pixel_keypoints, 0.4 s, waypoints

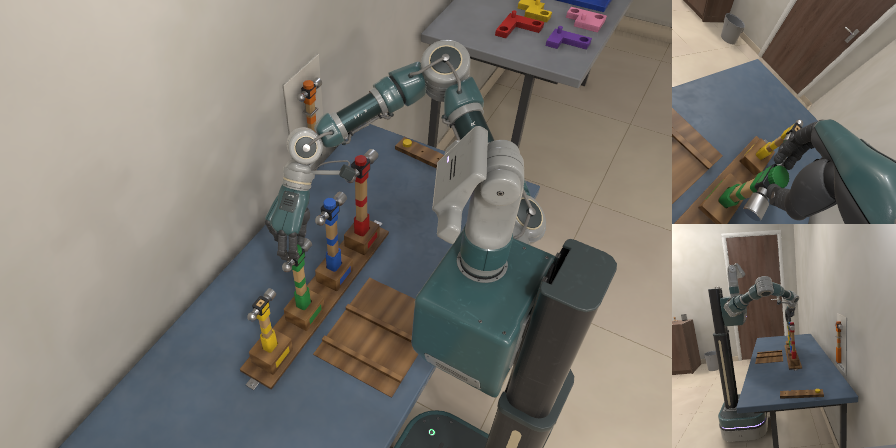R -85 50 1354, 2 69 73, -37 68 -63, 25, tips 16 27 124, 24 67 125, 6 68 125, -11 43 56, -22 42 51. Base. Camera 1304, -4 -67 -74

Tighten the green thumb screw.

R453474500453521502465546498t499494500i500505500m500504500r501496506l501498508 B500500500
